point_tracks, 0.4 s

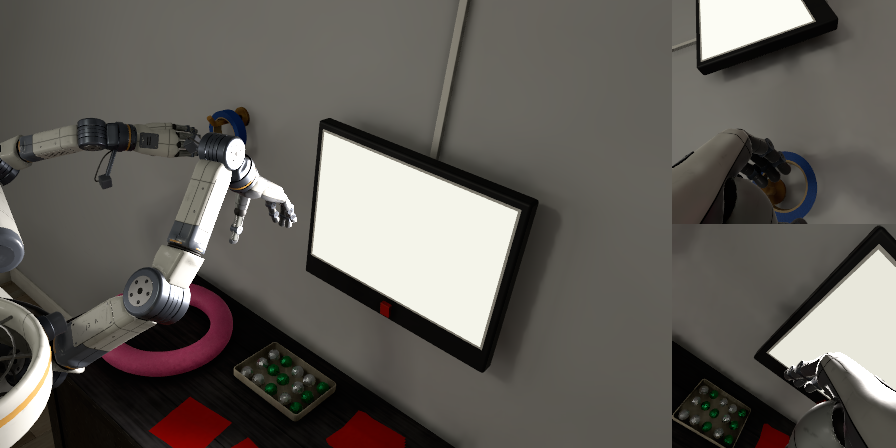R -155 7 1211, -10 87 49, 64 -32 70, 96, tips 15 -12 123, 21 106 124, 4 106 125, -13 107 122, -28 104 102. L -365 -183 1482, 32 -11 94, -94 -14 30, 46, tips 15 -17 124, 21 -77 125, 4 -78 125, -12 -78 122, -27 -80 110. Camera 1116, 10 -87 -49
0: (258.3, 171.2, 1.153)
1: (233.3, 236.6, 1.171)
2: (276.8, 217.5, 1.252)
3: (0.015, -0.012, 0.123)
4: (0.021, 0.106, 0.124)
5: (0.004, 0.106, 0.125)
6: (-0.013, 0.107, 0.122)
7: (-0.028, 0.104, 0.102)
10: (152.9, 146.3, 1.369)
11: (170.8, 145.3, 1.492)
12: (194.7, 148.3, 1.472)
13: (0.015, -0.017, 0.124)
14: (0.021, -0.077, 0.125)
15: (0.004, -0.078, 0.125)
16: (-0.012, -0.078, 0.122)
17: (-0.027, -0.080, 0.110)

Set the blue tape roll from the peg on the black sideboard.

0: (258.3, 171.3, 1.153)
1: (233.4, 236.6, 1.171)
2: (276.8, 217.6, 1.252)
10: (155.5, 153.8, 1.365)
11: (182.1, 141.8, 1.478)
12: (203.2, 150.3, 1.452)
13: (0.015, -0.016, 0.124)
14: (0.021, -0.078, 0.125)
15: (0.004, -0.077, 0.125)
17: (-0.027, -0.080, 0.109)
